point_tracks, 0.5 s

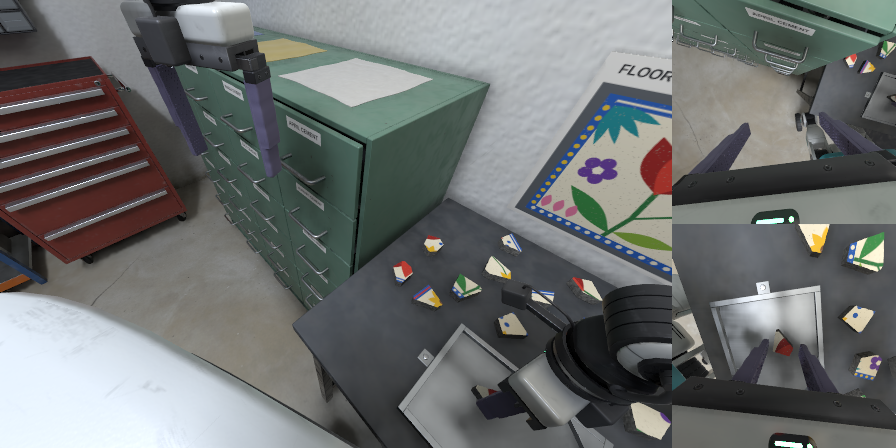R 257 266 377, 0 69 72, 90 -31 29, 56. L -150 -101 358, 0 69 72, 91 30 -29, 128. Base. Camera 500, 0 -69 -72
0: (551.2, 376.8, 0.290)
1: (484.0, 409.0, 0.365)
2: (518.8, 383.3, 0.388)
10: (199.4, 56.9, 0.272)
11: (274.7, 165.6, 0.337)
12: (194.4, 143.6, 0.379)
base: (0.000, 0.000, 0.000)

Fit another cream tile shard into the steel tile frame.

0: (645.5, 384.7, 0.274)
1: (561.7, 423.9, 0.343)
2: (579.3, 383.1, 0.377)
10: (199.4, 56.9, 0.271)
11: (274.7, 165.6, 0.337)
12: (194.4, 143.6, 0.379)
